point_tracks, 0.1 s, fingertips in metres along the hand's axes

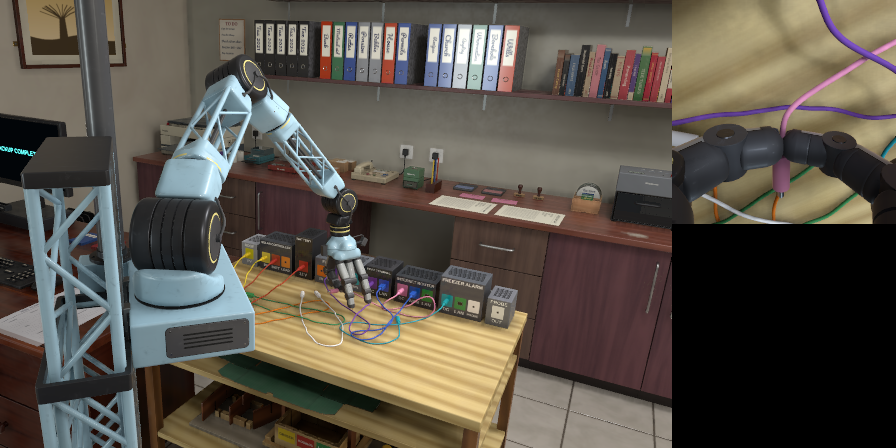R 14 200 1708, 1 97 24, 56 19 -80, 0, tips 0 -12 158, 30 95 176, 0 8 161, -30 95 176. Base. Camera 1565, 4 -95 -31
0: (339.2, 251.2, 1.678)
1: (337.8, 288.0, 1.716)
2: (341.6, 289.9, 1.699)
3 thumb: (0.000, -0.012, 0.158)
4 index: (0.030, 0.095, 0.176)
5 middle: (0.000, 0.008, 0.161)
6 ring: (-0.030, 0.095, 0.176)
base: (0.000, 0.000, 0.000)

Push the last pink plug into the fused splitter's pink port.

0: (337.8, 250.0, 1.677)
1: (336.8, 286.8, 1.715)
2: (341.7, 288.3, 1.702)
3 thumb: (0.000, -0.007, 0.155)
5 middle: (0.000, 0.000, 0.156)
base: (0.000, 0.000, 0.001)
